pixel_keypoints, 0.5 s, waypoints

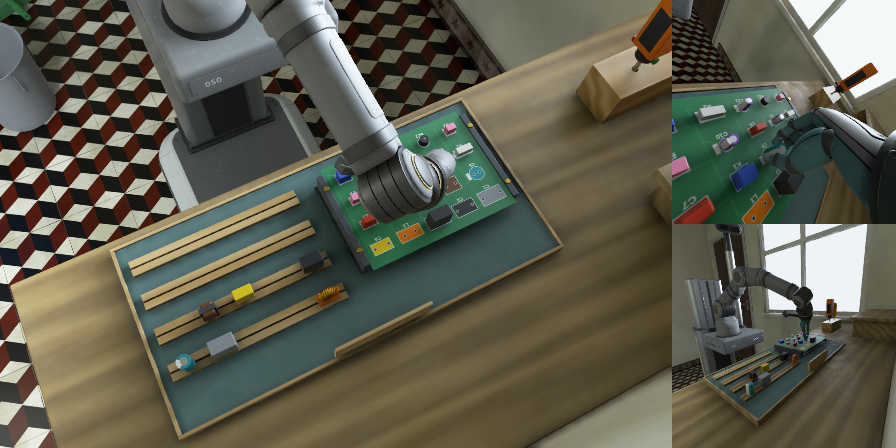R 125 -47 809, 0 38 92, 69 -67 27, 10, tips 12 28 104, 21 50 105, 5 52 105. Base. Camera 796, 1 -38 -92

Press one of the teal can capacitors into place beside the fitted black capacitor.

R603384497579461497596435499t500496500i499504501m500504500 B500500500
